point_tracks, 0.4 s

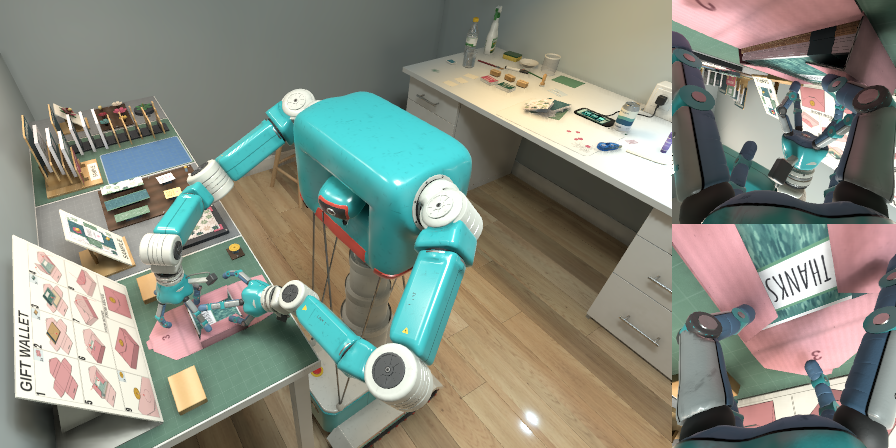R -378 217 1037, -3 76 65, -57 52 -63, 71, tips 0 -43 123, 96 0 109, 0 41 124, -94 0 111. L -258 178 1026, -84 7 54, 12 99 6, 90, tips 0 52 123, 92 0 112, 0 -52 123, -93 0 111. Base. Camera 881, 0 -75 -66
0: (170.3, 278.2, 0.960)
1: (195.8, 299.6, 1.066)
2: (166.1, 323.6, 1.009)
3: (0.000, -0.043, 0.123)
4: (0.096, 0.000, 0.109)
5: (0.000, 0.041, 0.124)
6: (-0.094, 0.000, 0.111)
10: (265.9, 297.7, 0.961)
11: (232.0, 318.6, 1.029)
12: (226.0, 274.1, 1.023)
13: (0.000, 0.052, 0.123)
14: (0.092, 0.000, 0.112)
15: (0.000, -0.052, 0.123)
16: (-0.093, 0.000, 0.111)
base: (0.000, 0.000, 0.000)

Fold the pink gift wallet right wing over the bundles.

0: (170.6, 279.0, 0.964)
1: (195.7, 300.4, 1.071)
2: (166.3, 324.1, 1.013)
3: (0.000, -0.042, 0.123)
6: (-0.096, 0.000, 0.108)
10: (265.9, 298.7, 0.961)
11: (232.4, 321.0, 1.029)
12: (225.7, 273.9, 1.022)
13: (0.000, 0.058, 0.122)
14: (0.096, 0.000, 0.108)
16: (-0.096, 0.000, 0.108)
